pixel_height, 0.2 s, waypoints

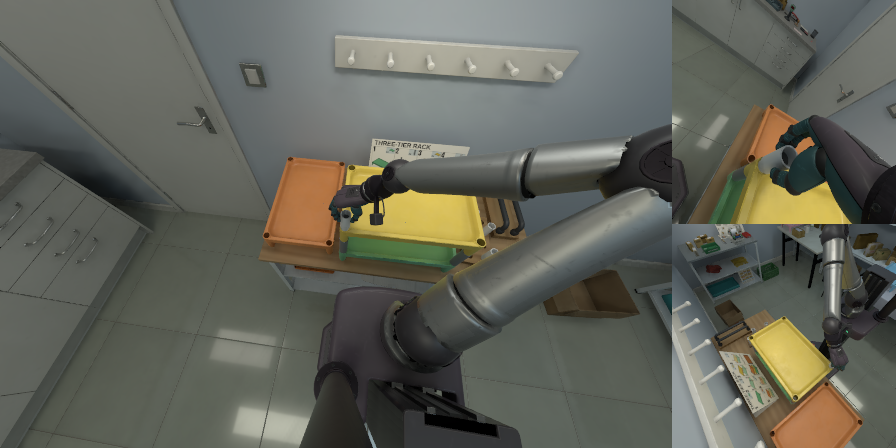R 29 602 355, 0 100 0, -97 0 26, 25, tips 16 25 124, 24 65 125, 6 66 125, -10 43 56, -21 40 52. Base. Camera 958, 0 87 48, 100 0 0

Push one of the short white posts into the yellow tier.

R344219342500500500485t501517496i499491497m500493497r500499500l501500500
